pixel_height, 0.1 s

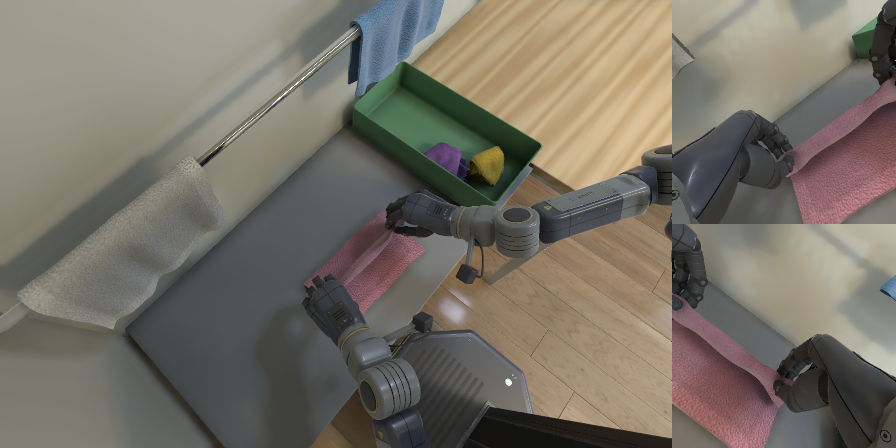R 110 709 296, -38 91 13, -78 -39 49, 1, tips 17 43 122, 21 60 126, 4 58 125, -12 54 122, -28 55 109. L -25 708 159, -16 92 37, 56 39 -73, 1, tips 17 -43 121, 21 -60 125, 4 -59 125, -12 -54 122, -27 -56 109. Camera 775, -2 92 40, 100 3 0

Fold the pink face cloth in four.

R400233053501500502499t500509496i500491496m500496498r500500500l500500500 L337298054502500501499t500493497i499509497m500503499r500500500l500500500
